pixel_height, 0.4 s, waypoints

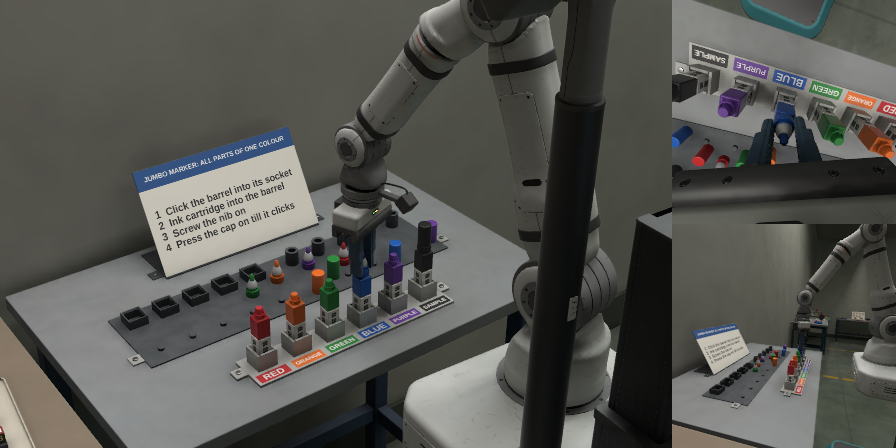R 36 920 1482, 0 100 0, -54 0 -84, 23. Base. Camera 1036, 0 49 87, 100 1 0

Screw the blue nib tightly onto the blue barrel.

R361263114500499500515
